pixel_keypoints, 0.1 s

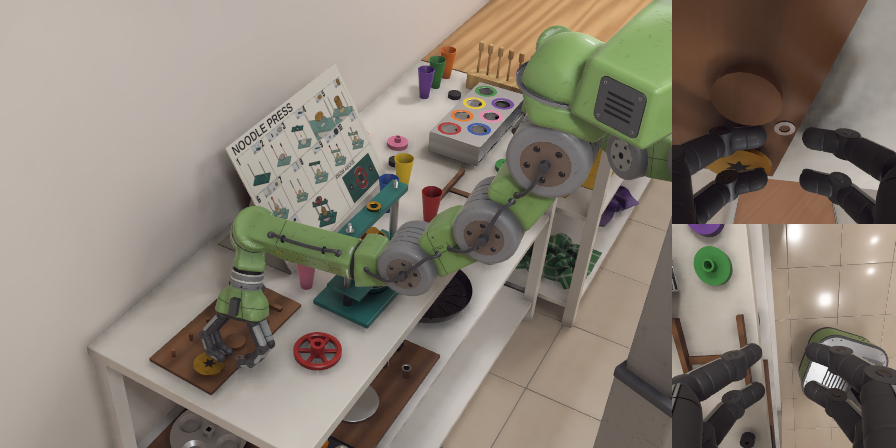R 449 -166 1944, 0 79 62, 84 34 -43, 34, tips 18 -25 147, 18 25 147, -18 25 147, -18 -25 147. L -188 256 1613, -17 97 20, 94 22 -26, 25, tips 18 20 131, 18 -21 131, -18 -20 131, -18 20 131. Base. Camera 1216, 1 -79 -62

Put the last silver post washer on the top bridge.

R708317500687381501713394499t500500500i500500499m500500500r500500499 L407615500410712500386701501t500500500i500500500m500500500r500500500 B500500500
